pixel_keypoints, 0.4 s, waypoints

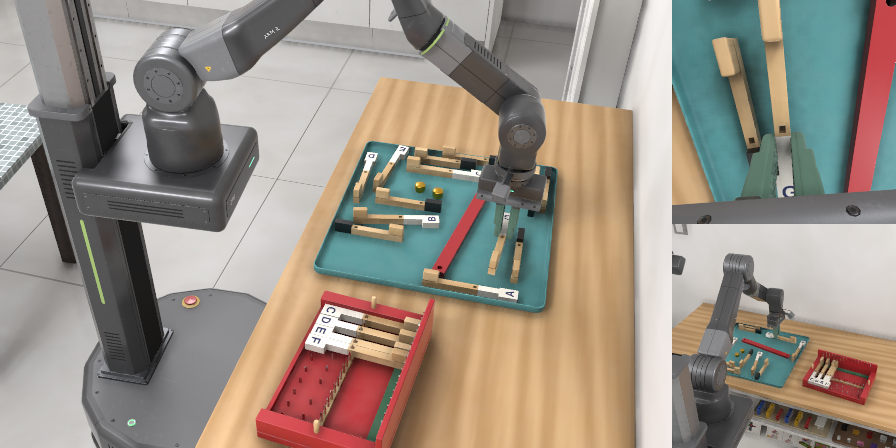R 307 11 1436, 0 78 63, -94 -21 27, 11. Base. Camera 965, -1 -78 -63

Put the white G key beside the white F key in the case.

R665394452661480457651479452 B500500500
